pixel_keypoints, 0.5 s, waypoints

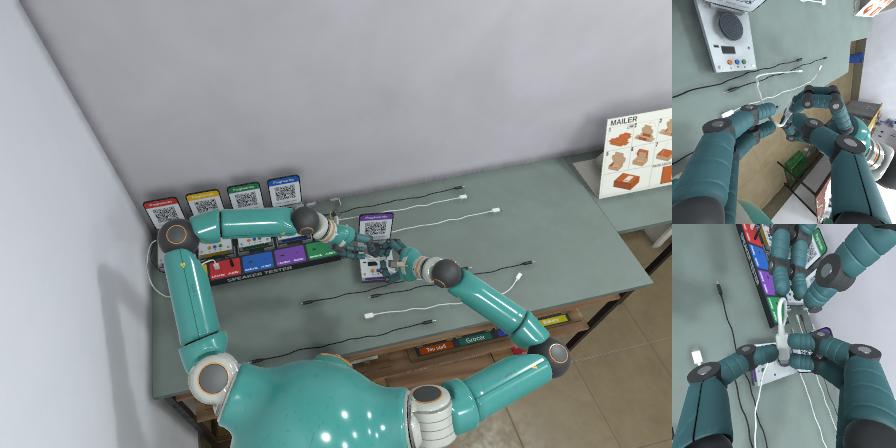R 129 97 1350, -61 -11 78, 10 -99 -6, 8, tips 0 -14 128, 12 12 130, -12 12 129. L 82 73 1316, 68 34 65, 74 -35 -58, 17, tips 0 18 146, 12 -17 147, -12 -17 147. Base. Camera 1388, -1 -59 -80

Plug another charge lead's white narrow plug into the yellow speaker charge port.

R575560500543554499544543500t500504498i500498499m500497499 L510531499542545503529549507t500500500i500500500m500499500 B500500500
